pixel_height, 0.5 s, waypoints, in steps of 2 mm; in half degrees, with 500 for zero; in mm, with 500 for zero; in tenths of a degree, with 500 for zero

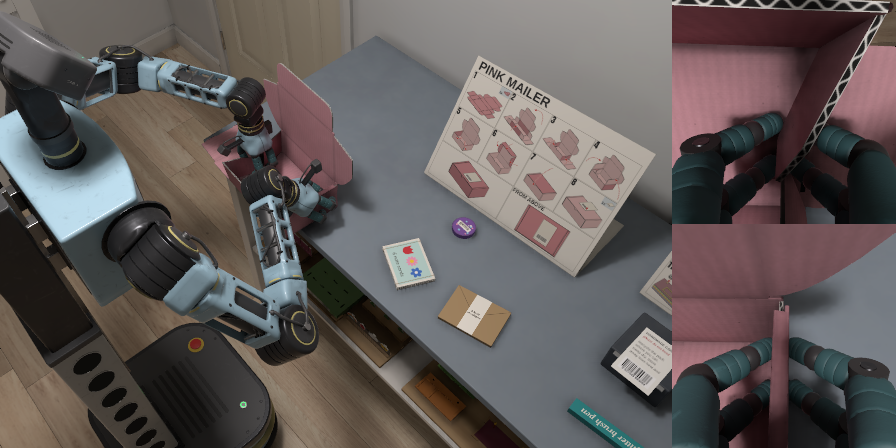R -72 1143 921, 50 77 40, 62 0 -78, 3, tips 18 -11 129, 19 8 128, -19 8 128, -19 -12 128. L -232 1162 1054, -1 100 0, -62 0 78, 4, tips 18 12 130, 19 -9 129, -19 -10 129, -19 10 130. Base. Camera 1981, -3 80 60, 100 4 0

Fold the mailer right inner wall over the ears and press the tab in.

R323205414512500485497t500510496i500487494m500490496r500507498 L258166409500500500504t500502501i500497501m500497501r500502501 B500500500
